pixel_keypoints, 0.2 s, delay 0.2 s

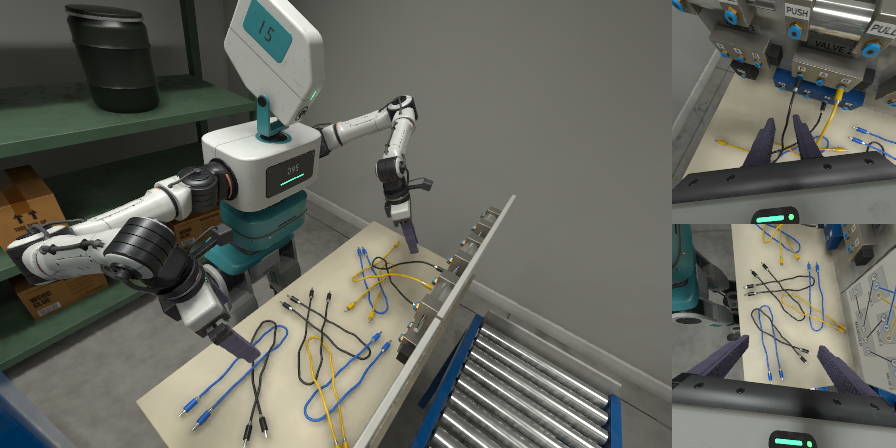R -188 189 574, 19 62 76, 60 54 -59, 128. L 236 63 933, 36 80 48, -18 56 -81, 34. Base. Camera 764, 14 -80 -59

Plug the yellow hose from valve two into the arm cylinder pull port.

R366607500 L563480593574523616567508607
